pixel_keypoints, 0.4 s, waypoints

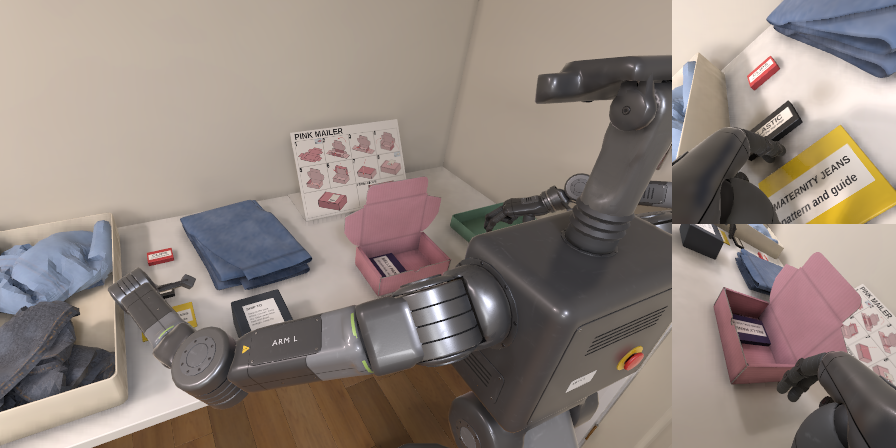R 458 33 1109, -22 77 60, -93 -36 12, 60, tips 15 9 124, 24 85 125, 7 84 125, -10 40 66, -21 39 60. L -437 233 990, -5 82 57, 42 53 -73, 96, tips 15 12 123, 24 -104 125, 6 -106 125, -10 -40 66, -22 -39 60. Base. Camera 791, 5 -82 -57

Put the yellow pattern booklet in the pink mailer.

R686464500681525500650507500t500500500i500500500l500500500 L311588503324668503319618502t500500500i500499500m500500500r500500500l500500500 B500500500
